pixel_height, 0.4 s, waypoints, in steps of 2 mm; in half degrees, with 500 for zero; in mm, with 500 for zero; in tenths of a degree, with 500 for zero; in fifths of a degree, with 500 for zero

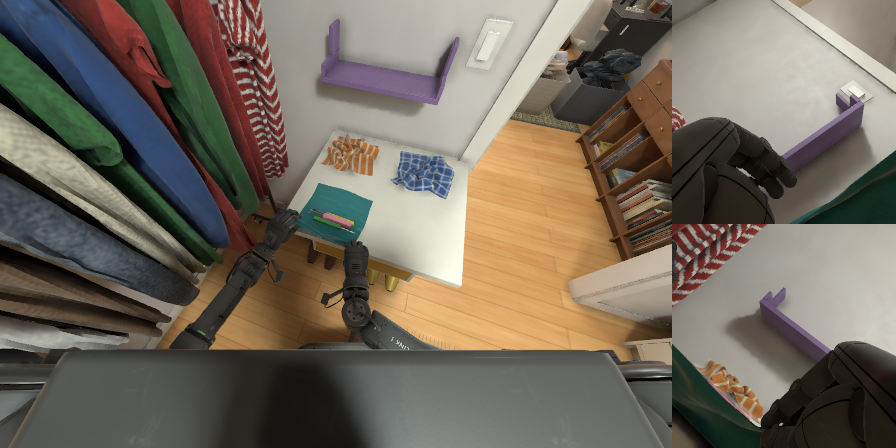R 51 590 302, 2 62 78, 1 -79 62, 0, tips 13 33 105, 18 43 106, 4 39 106, -10 39 102, -24 40 92. L -108 582 380, 56 34 76, -20 94 -27, 29, tips 13 -19 104, 18 -60 105, 3 -60 105, -11 -60 102, -23 -62 92. Base. Head 0 57. Camera 1457, 2 84 54, 100 -2 0

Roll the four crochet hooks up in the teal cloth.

R348245434t502514495i499491497m500497498r500500500l500501500 L297220438500500500499t500500500i500500500m500500500r500500500l500500500 B500500500
